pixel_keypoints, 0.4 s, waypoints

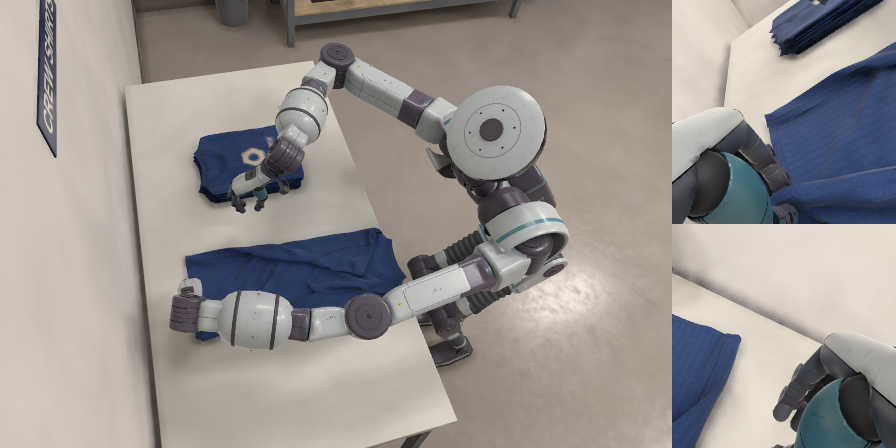R -269 -54 1694, -5 57 82, -100 -1 -6, 25, tips 21 35 153, 30 81 155, 6 81 155. L -400 247 1577, -6 56 82, 36 78 -51, 0, tips 23 -51 151, 29 -71 154, 6 -71 153. Base. Camera 1509, 6 -57 -82

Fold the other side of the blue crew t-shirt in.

R411437500t500500500i500499500m500499500 L354597511361630510360621510t501487495i500511496m500505498 B500500500
